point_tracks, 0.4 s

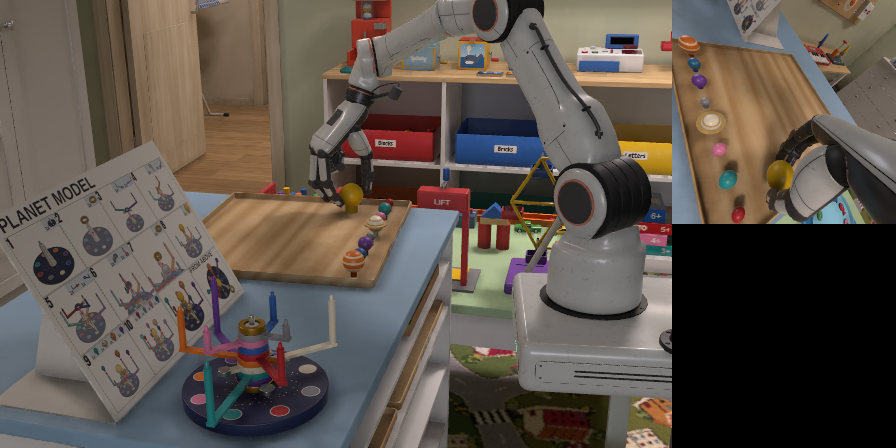R 31 -70 1823, 25 89 39, -90 36 -24, 47, tips 22 30 177, 33 98 179, 9 99 178, -14 57 94, -30 55 84. Base. Camera 590, -2 -94 -33
0: (335.7, 139.9, 1.776)
1: (363.0, 185.5, 1.831)
2: (335.3, 196.2, 1.815)
3: (0.022, 0.030, 0.177)
4: (0.033, 0.098, 0.179)
5: (0.009, 0.099, 0.178)
6: (-0.014, 0.057, 0.094)
7: (-0.030, 0.055, 0.084)
base: (0.000, 0.000, 0.000)

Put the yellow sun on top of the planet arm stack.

0: (335.7, 139.9, 1.776)
1: (359.6, 186.8, 1.829)
2: (338.7, 194.9, 1.817)
3: (0.023, 0.043, 0.174)
4: (0.033, 0.091, 0.177)
5: (0.008, 0.095, 0.177)
6: (-0.014, 0.057, 0.090)
7: (-0.030, 0.056, 0.081)
